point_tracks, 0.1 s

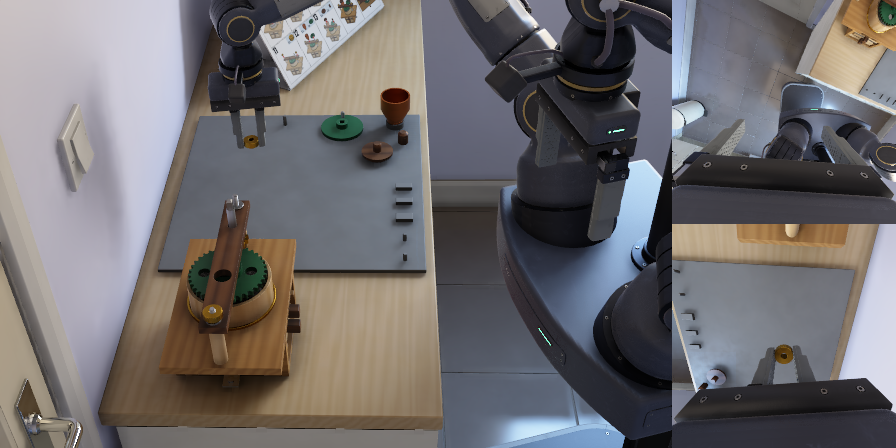R -142 -142 1558, 5 76 65, -99 10 -4, 24. L 232 -34 917, 4 76 65, -25 -62 74, 110. Base. Camera 1070, -4 -76 -65
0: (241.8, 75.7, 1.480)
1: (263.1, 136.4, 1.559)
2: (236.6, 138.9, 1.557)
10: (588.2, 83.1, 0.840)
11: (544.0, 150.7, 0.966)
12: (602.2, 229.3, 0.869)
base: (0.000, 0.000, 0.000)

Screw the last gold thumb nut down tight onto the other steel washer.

0: (238.5, 78.2, 1.448)
1: (252.8, 139.9, 1.528)
2: (241.0, 142.7, 1.524)
10: (588.5, 83.0, 0.840)
11: (544.1, 150.5, 0.966)
12: (602.3, 229.2, 0.869)
